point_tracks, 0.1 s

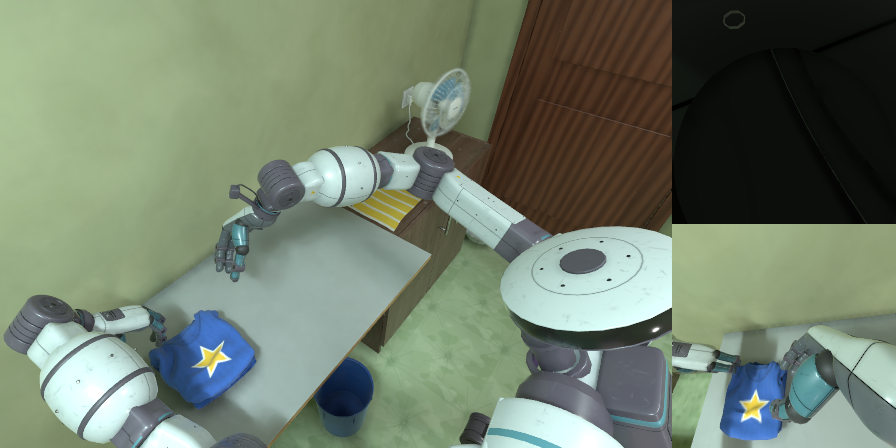R -254 107 951, -24 97 4, -57 -17 81, 55, tips 21 20 153, 30 96 155, 6 96 154. L -448 293 934, 0 73 68, -63 53 -57, 46, tips 22 -25 153, 30 -91 154, 6 -91 154. Camera 970, 0 -73 -69
0: (239.9, 218.9, 0.946)
1: (234.0, 272.3, 0.920)
2: (222.8, 263.9, 0.981)
3: (0.021, 0.020, 0.153)
4: (0.030, 0.096, 0.155)
5: (0.006, 0.096, 0.154)
10: (124.4, 319.1, 0.853)
11: (130.1, 358.6, 0.916)
12: (155.4, 338.6, 0.953)
13: (0.022, -0.025, 0.153)
14: (0.030, -0.091, 0.154)
15: (0.006, -0.091, 0.154)

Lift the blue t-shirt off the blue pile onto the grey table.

0: (241.1, 220.4, 0.955)
1: (225.4, 271.0, 0.913)
2: (220.4, 264.8, 0.982)
10: (124.4, 319.1, 0.852)
11: (130.1, 358.6, 0.915)
12: (155.4, 338.7, 0.953)
